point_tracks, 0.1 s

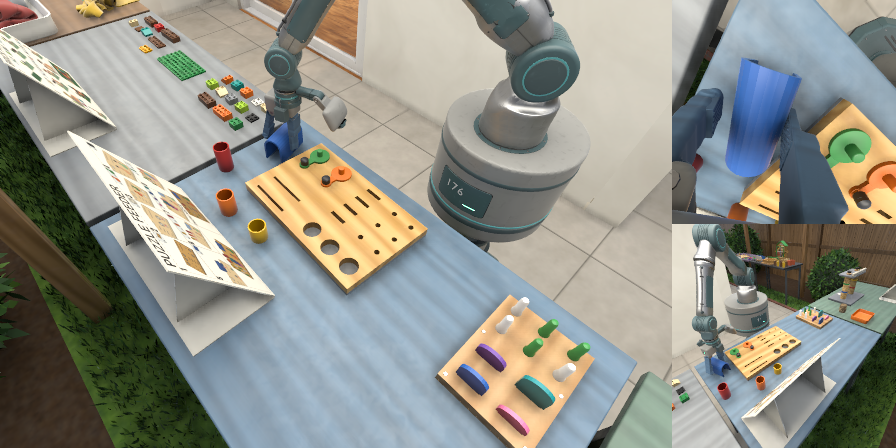R -123 -227 1072, -1 64 77, 89 36 -29, 71. Base. Camera 729, 1 -63 -78
0: (287.6, 105.1, 0.979)
1: (277.8, 137.8, 1.085)
2: (305.4, 147.3, 1.059)
base: (0.000, 0.000, 0.000)

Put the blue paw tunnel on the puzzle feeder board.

0: (287.6, 105.2, 0.979)
1: (280.9, 138.9, 1.082)
2: (302.2, 146.3, 1.062)
